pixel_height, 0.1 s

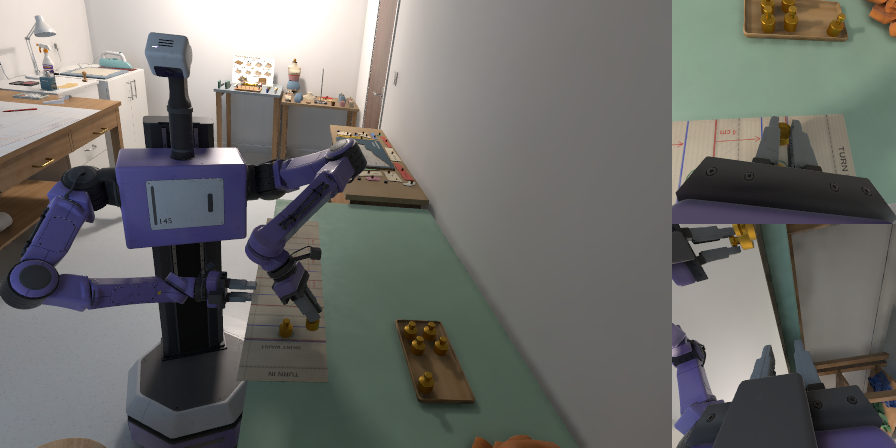R -164 714 942, 100 0 7, 0 100 0, 30. L 15 636 777, 60 79 -10, -15 0 -99, 17. Base. Camera 715, 5 45 89, 99 -11 0

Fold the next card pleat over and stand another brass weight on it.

R253290001500500500500 L308319050500499500483 B500500500
